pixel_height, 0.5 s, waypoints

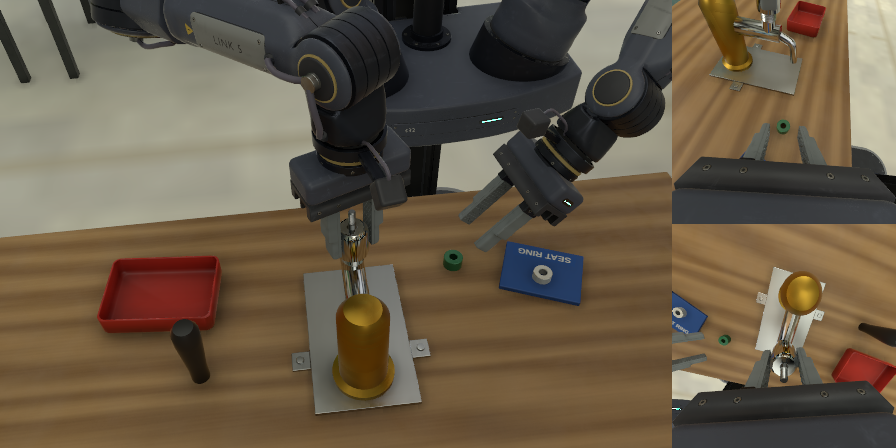R -1 514 459, 0 100 0, -89 0 -45, 35. L 159 595 544, -67 72 -18, -27 0 96, 39. Camera 658, -3 73 68, 100 4 0

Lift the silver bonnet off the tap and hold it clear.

R351225163500500500490 L476227065
